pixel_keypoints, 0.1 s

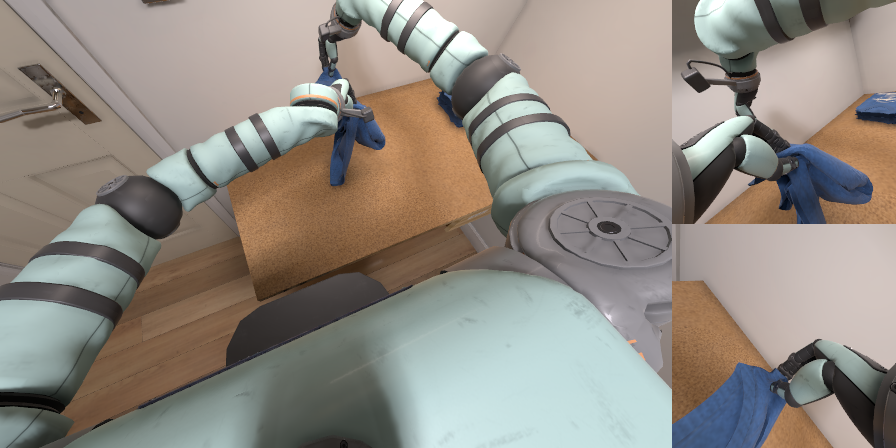R -15 -399 588, 2 50 86, -51 -74 44, 0, tips 14 35 102, 19 47 105, 8 47 105. L 40 -269 529, 40 5 91, 8 99 -9, 1, tips 15 -35 104, 18 -49 106, 4 -47 106. Base. Camera 1396, 3 -42 -91

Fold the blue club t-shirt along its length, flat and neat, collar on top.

R494163483497259489494254488t503531481i497477487m497488493 L494259485517317486517309485t500481491i499517492m500508496
